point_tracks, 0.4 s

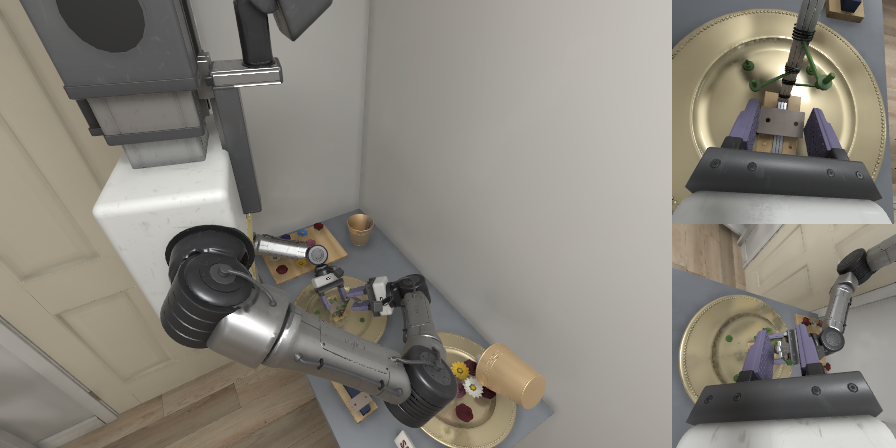R 54 216 927, -90 20 39, -28 -95 -16, 30. L -1 270 1111, 37 93 -9, -88 31 -36, 57. Base. Camera 975, 0 -75 -66
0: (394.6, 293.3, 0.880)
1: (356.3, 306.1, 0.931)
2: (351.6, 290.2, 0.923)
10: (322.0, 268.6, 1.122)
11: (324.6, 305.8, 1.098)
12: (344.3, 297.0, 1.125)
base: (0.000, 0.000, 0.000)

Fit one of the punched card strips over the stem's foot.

0: (403.7, 292.4, 0.870)
1: (364.6, 305.4, 0.920)
2: (359.9, 289.2, 0.912)
10: (322.1, 268.5, 1.122)
11: (326.2, 305.1, 1.099)
12: (343.1, 297.4, 1.123)
